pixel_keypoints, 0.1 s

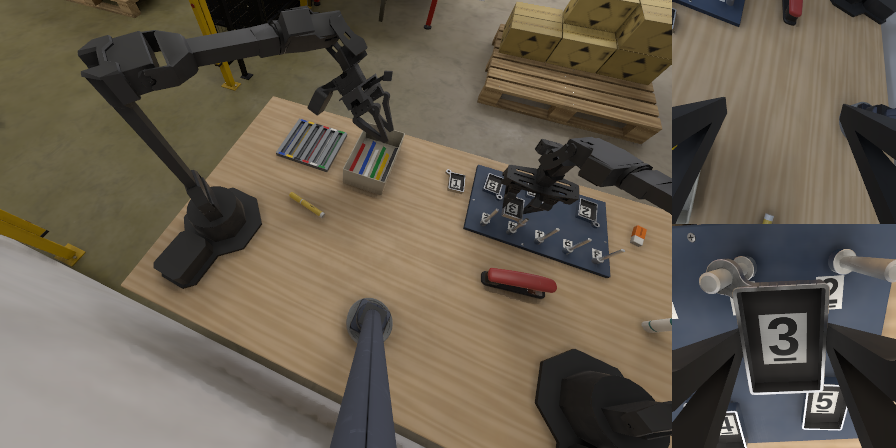R 458 -45 670, -1 47 88, -92 -35 18, 44. L 100 -188 536, 53 76 37, -32 58 -75, 66. Camera 1449, 0 -46 -89

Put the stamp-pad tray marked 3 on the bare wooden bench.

R716420470692472475670461473 L518277500
